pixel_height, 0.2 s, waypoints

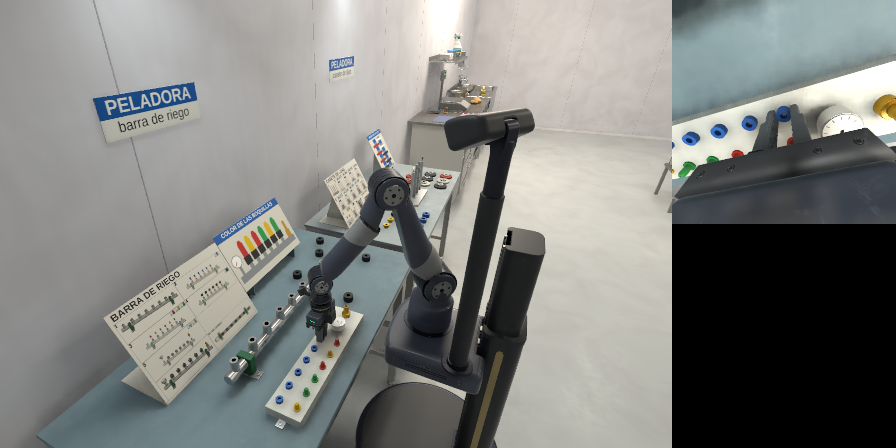R -54 881 881, 0 100 0, 43 0 90, 20. Base. Camera 925, 0 47 88, 100 1 0

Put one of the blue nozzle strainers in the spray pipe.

R321333050500500499495 B500499500
